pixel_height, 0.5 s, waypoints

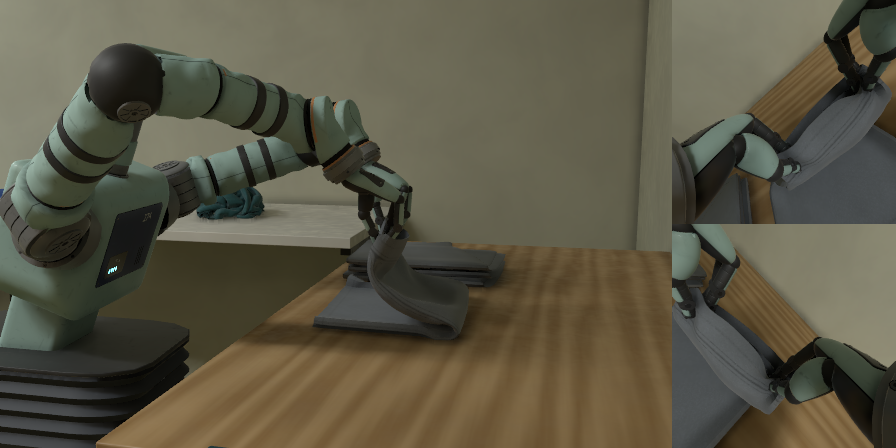R 68 185 1135, 2 99 12, 99 -1 -10, 0, tips 14 33 104, 18 43 106, 3 37 103. L 90 186 1268, -2 99 -12, -96 1 27, 0, tips 13 -27 105, 18 -41 105, 3 -40 106. Base. Camera 325, 0 14 99, 100 0 0

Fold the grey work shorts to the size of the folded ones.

R387245132500500502500t504533481i496474485m501492495 L395232131500500502499t505460479i496525485m502514491 B498500500
